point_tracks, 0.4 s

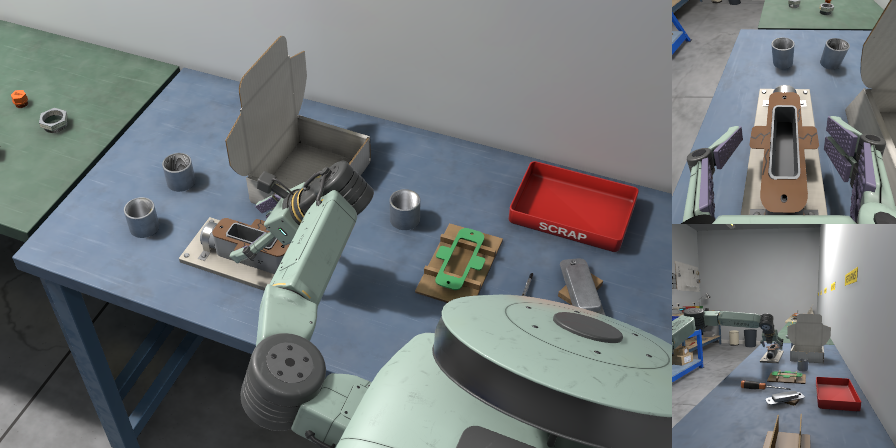R -142 17 1616, -63 27 73, 42 -67 61, 99. Base. Camera 1249, -5 -69 -72
0: (293.6, 213.0, 1.529)
1: (234.8, 257.2, 1.580)
2: (267.7, 209.4, 1.653)
base: (0.000, 0.000, 0.000)

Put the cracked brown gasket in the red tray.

0: (293.7, 213.1, 1.530)
1: (238.1, 252.7, 1.587)
2: (264.9, 213.7, 1.647)
